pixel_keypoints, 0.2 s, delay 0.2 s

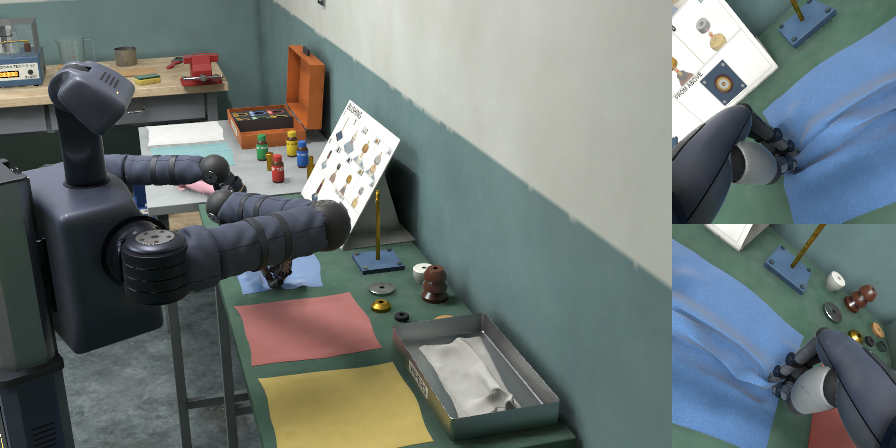R -135 127 1901, 0 91 41, 98 -9 19, 0, tips 14 40 123, 25 49 125, 5 42 121, -10 42 57, -22 42 51. L -177 52 2089, 2 94 34, -98 8 -18, 0, tips 16 -42 125, 25 -51 126, 6 -48 124, -10 -42 57, -22 -42 51. Base. Camera 843, -2 -93 -37

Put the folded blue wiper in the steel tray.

R437500497434575497443574497t507540476i491478489m498488492r500501499l501499500 L424450497t506456473i491523488m498517488r500499499l500500500 B500500500
